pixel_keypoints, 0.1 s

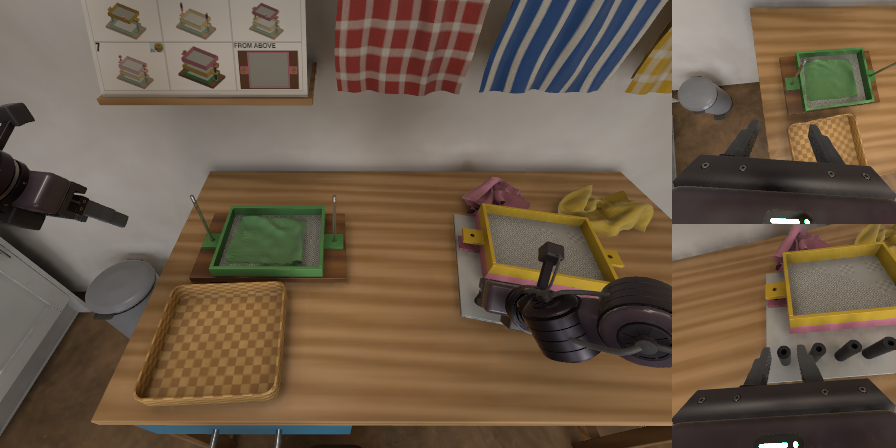R 311 121 571, 15 -3 99, 98 16 -15, 36. L -384 -12 476, 17 30 94, 97 11 -21, 69. Base. Head 0 47. Camera 596, 0 -68 -73

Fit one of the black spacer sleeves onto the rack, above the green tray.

R688620502 L174441500 B500500500
